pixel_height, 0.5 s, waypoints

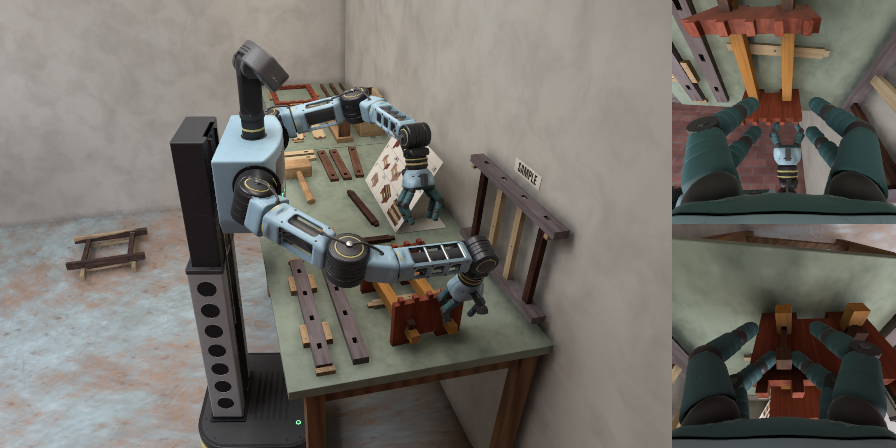R 306 892 1014, -8 96 26, -96 0 -29, 52, tips 18 -34 131, 19 34 131, -19 14 129, -19 -15 129. L 231 738 1219, 11 94 -33, 96 0 29, 52, tips 19 34 131, 19 -34 131, -19 -35 131, -19 34 131. Base. Camera 1010, 0 53 85, 100 0 0

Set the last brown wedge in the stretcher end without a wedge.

R454311107499501500501t500500500i500500500m500484493r500516493 L420216272498500500501t500500499m500500500r500500499 B500500500
